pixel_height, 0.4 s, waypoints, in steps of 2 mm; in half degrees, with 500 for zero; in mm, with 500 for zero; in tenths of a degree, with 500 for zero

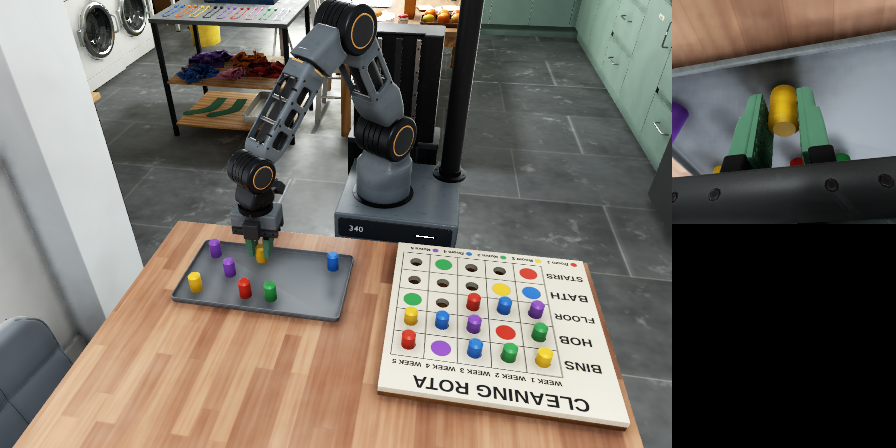R -169 698 872, 0 100 0, 98 0 -17, 23. Base. Camera 1665, -1 59 81, 100 1 0

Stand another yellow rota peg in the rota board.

R261235500500500500477 B500500500
